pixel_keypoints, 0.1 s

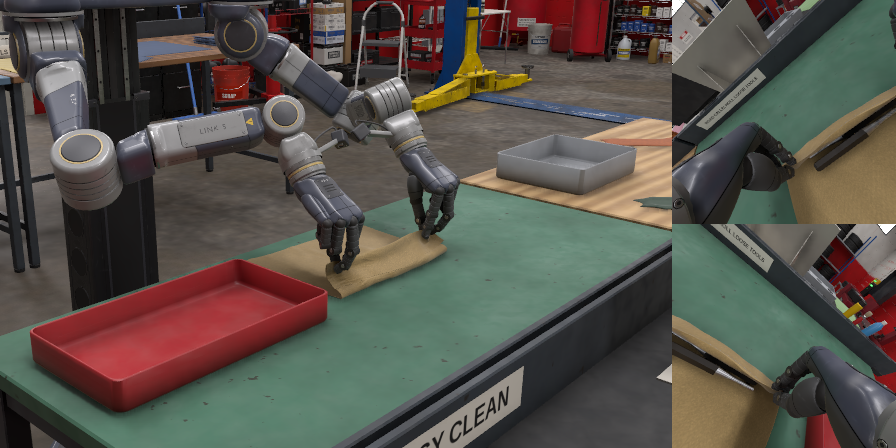R 7 60 1312, -1 95 31, 71 22 -67, 0, tips 16 38 125, 25 49 125, 8 49 126, -10 42 56, -22 41 51. L 159 9 1469, -1 95 31, -72 -23 66, 0, tips 16 -41 125, 25 -51 126, 2 -47 124, -10 -43 56, -22 -42 51. Base. Camera 520, 1 -95 -32

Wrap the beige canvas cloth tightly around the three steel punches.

R493453515488560515497565515t502526489i496489495m497488493r500501499l501500500 L582413513574510512583514513t501475489i495513495m502508495r500500500l500500500 B500500500
